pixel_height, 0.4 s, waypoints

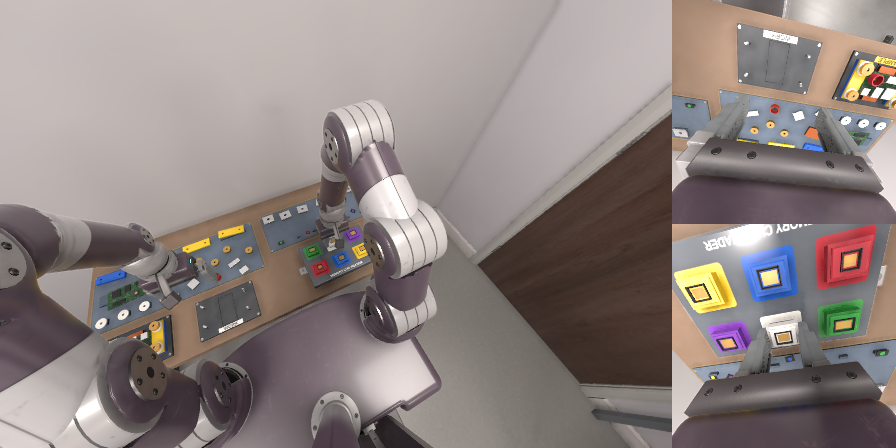R -12 695 389, 0 100 1, -91 0 -43, 39. L -366 579 188, 0 100 0, -90 0 -43, 94. Base. Camera 743, 0 84 55, 100 0 0

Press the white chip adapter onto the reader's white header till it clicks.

R332241033500500500489 L191286164 B500500500
